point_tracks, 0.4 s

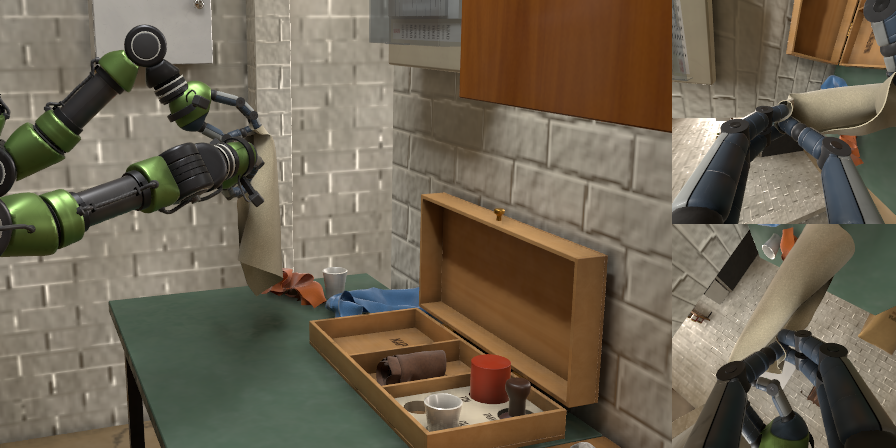R -163 -75 1554, 6 21 98, -76 64 -8, 0, tips 0 -4 145, 12 2 146, -12 2 147. L -155 -178 1617, 90 29 33, -32 95 2, 0, tips 0 3 144, 12 -3 147, -12 -4 147. Base. Camera 586, 0 -97 -23
0: (230.3, 161.7, 1.437)
1: (247.0, 176.7, 1.555)
2: (238.2, 183.9, 1.553)
3: (0.000, -0.004, 0.145)
4: (0.012, 0.002, 0.146)
5: (-0.012, 0.002, 0.147)
10: (188.2, 103.7, 1.577)
11: (248.8, 130.9, 1.617)
12: (252.2, 120.6, 1.617)
13: (0.000, 0.003, 0.144)
14: (0.012, -0.003, 0.147)
15: (-0.012, -0.004, 0.147)
base: (0.000, 0.000, 0.000)

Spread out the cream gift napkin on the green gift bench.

0: (230.2, 132.5, 1.396)
1: (254.5, 156.8, 1.510)
2: (247.1, 165.7, 1.507)
3: (0.000, 0.020, 0.130)
4: (0.012, -0.016, 0.136)
5: (-0.012, -0.018, 0.136)
10: (189.5, 107.7, 1.578)
11: (248.5, 137.9, 1.619)
12: (251.5, 128.1, 1.624)
13: (0.000, -0.019, 0.130)
14: (0.012, 0.017, 0.136)
15: (-0.012, 0.016, 0.136)
